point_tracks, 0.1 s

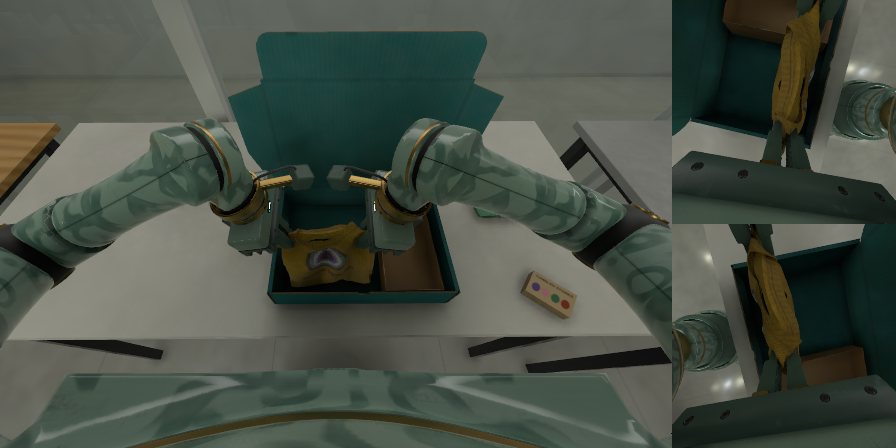R 47 25 447, -28 43 86, -1 -90 45, 8. L -85 26 447, 27 43 86, 1 89 -45, 7. Base. Head 0 57. Camera 565, 0 -54 -84
0: (394.7, 203.2, 0.344)
1: (362.3, 245.0, 0.441)
2: (361.4, 230.0, 0.454)
10: (246.9, 203.4, 0.344)
11: (285.4, 244.9, 0.441)
12: (286.6, 230.6, 0.453)
base: (0.000, 0.000, 0.000)
head: (0.000, 1.000)

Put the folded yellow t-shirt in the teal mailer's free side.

0: (391.4, 198.6, 0.358)
1: (361.2, 238.9, 0.457)
2: (360.6, 224.9, 0.468)
10: (251.2, 198.6, 0.358)
11: (287.3, 238.7, 0.457)
12: (288.2, 225.6, 0.468)
head: (0.000, 0.998)
